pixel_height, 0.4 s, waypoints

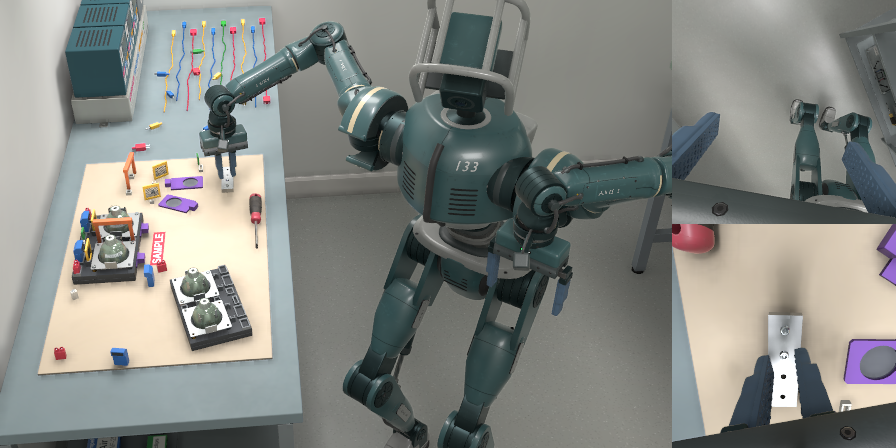R -288 1296 1884, 0 100 0, -94 0 -34, 20. L 308 1015 1116, 0 100 0, -80 0 60, 110. Base. Camera 1339, 0 61 79, 100 1 0

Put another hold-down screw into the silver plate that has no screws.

R226175031500500500500 L523291324 B500500500
